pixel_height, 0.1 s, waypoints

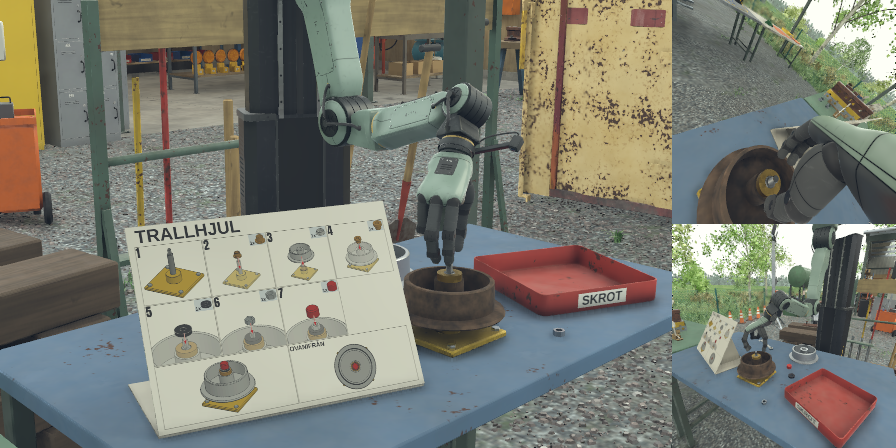R 200 452 1558, 0 100 1, -44 1 -90, 58, tips 19 17 149, 31 94 150, 8 95 150, -13 49 79. Base. Camera 614, 0 25 97, 100 0 0

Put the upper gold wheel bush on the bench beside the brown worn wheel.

R449264132495501502498t500501500i500499500m500499500r500500501 B501500500
